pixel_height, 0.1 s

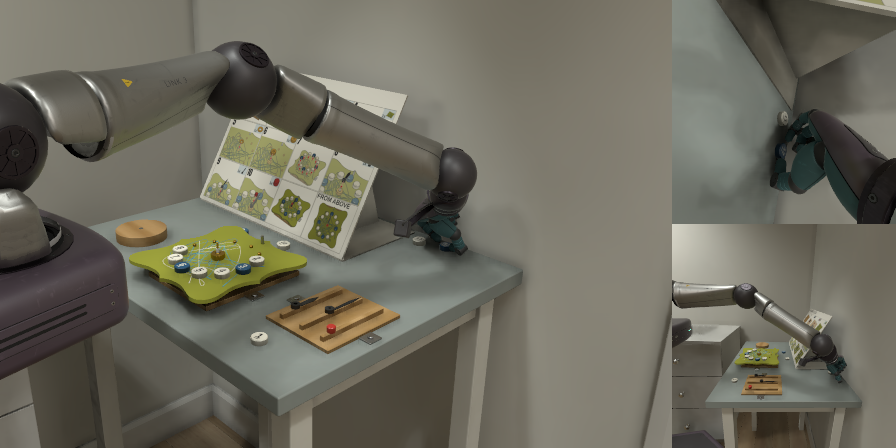R 209 504 1172, 47 84 27, -49 0 87, 17, tips 17 24 106, 17 69 107, 7 44 74, -10 40 66, -21 40 59. Base. Camera 507, 1 37 93, 100 -2 0

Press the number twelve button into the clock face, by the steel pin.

R448247001500501500495t501503500i500495500m500500499r500500500l500500500 B500500500
